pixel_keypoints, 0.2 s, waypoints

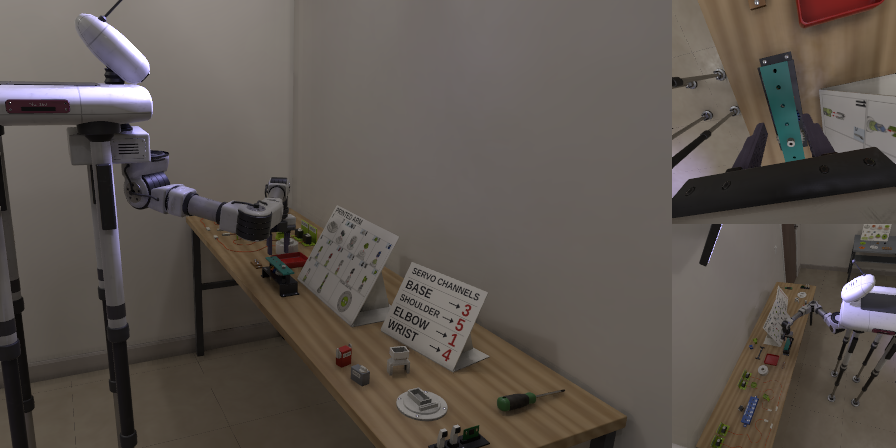R -201 91 1969, -4 96 27, 89 -8 45, 49. Base. Camera 741, 3 -96 -27

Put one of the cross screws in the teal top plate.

R437480515432530517443528512 B500500500
